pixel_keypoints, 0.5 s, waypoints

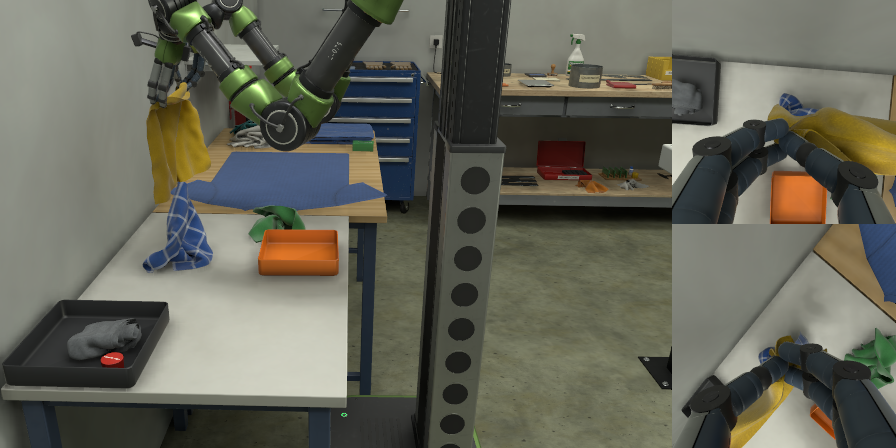R -396 -363 1599, -32 88 35, 68 -5 73, 0, tips 0 -5 145, 12 4 147, -12 5 147. L -398 -282 1394, -31 88 35, 4 -36 93, 0, tips 0 4 144, 12 -5 145, -12 -3 147. Base. Camera 686, 1 -93 -37

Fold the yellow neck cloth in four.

R357196490341265488350267492t500519489i500483492m500483491 L334207489t500482490i500513494m500516492 B500500500
